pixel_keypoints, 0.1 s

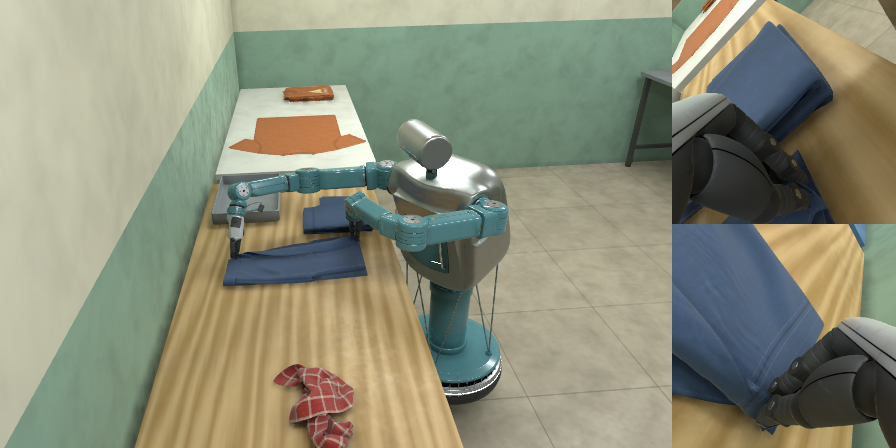R -360 107 1957, -19 87 45, 5 46 -88, 0, tips 18 42 126, 23 54 127, 8 50 126. L 75 45 2055, 1 86 51, 12 51 -85, 0, tips 15 -36 125, 22 -49 125, 3 -50 125. Base. Camera 1018, -2 -89 -46

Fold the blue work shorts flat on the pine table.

R402499499399541499398546499t500536483i496476489m497488493 L519473498519518498519513498t504466484i497521489m502510494
